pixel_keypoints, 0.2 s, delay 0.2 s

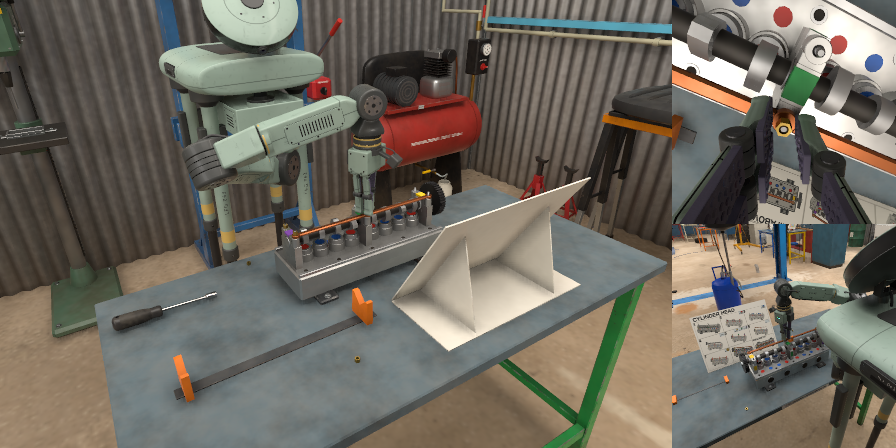R 75 -46 1082, 3 88 47, 58 -39 72, 15. Base. Camera 652, -3 -88 -47

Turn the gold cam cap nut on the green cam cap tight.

R530400500533475498526466502 B500500500
